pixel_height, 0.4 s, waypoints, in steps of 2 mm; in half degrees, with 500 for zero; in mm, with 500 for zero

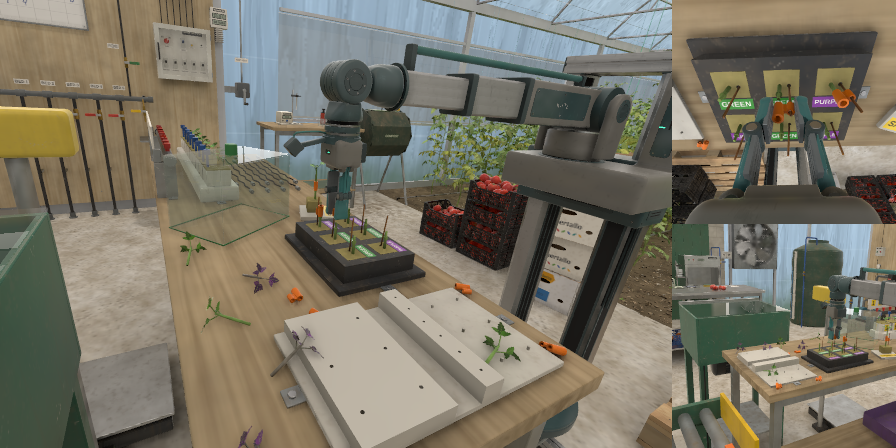R 16 206 635, 0 100 0, -47 0 88, 22. Camera 1174, 2 35 94, 100 -7 0

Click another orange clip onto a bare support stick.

R334214478500499501490
